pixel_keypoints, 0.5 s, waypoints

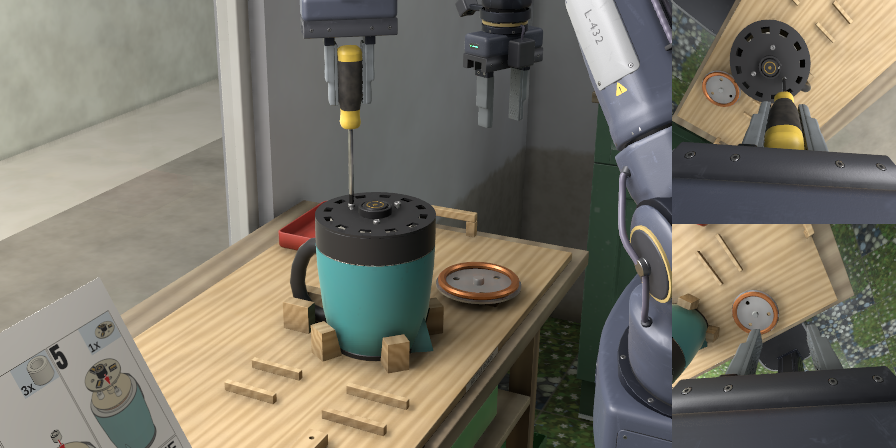R 236 -157 1436, 2 93 38, 81 -24 54, 50. L 17 -159 1221, 2 93 36, -99 6 -8, 29. Base. Camera 652, -2 -93 -38

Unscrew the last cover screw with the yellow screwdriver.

R666211500 L514140493507285499521287487 B500500500
